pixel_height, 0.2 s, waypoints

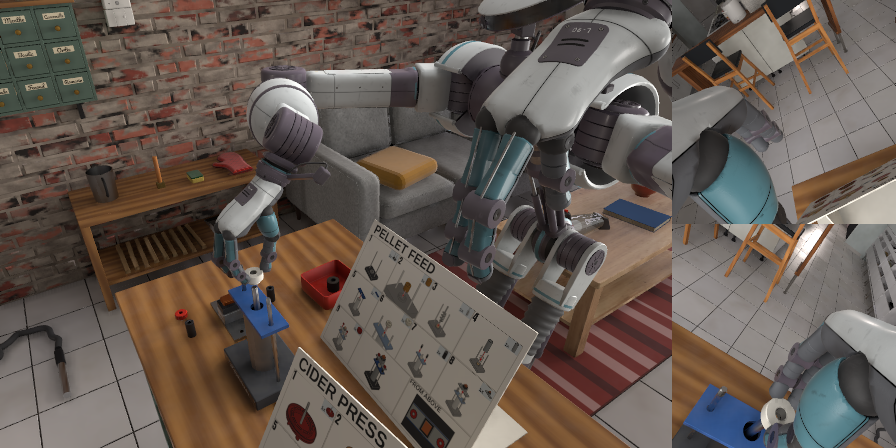R -171 526 741, 0 100 0, -84 0 -54, 26, tips 21 32 153, 34 78 155, 9 78 155. L 149 217 369, 0 100 0, 76 0 65, 119, tips 21 14 152, 30 -130 154, 6 -130 154. Base. Camera 793, -2 51 86, 100 3 0

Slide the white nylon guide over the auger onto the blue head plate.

R251269265500501501477t501515497i499492498m500493498 L515219576501501500500 B500500500
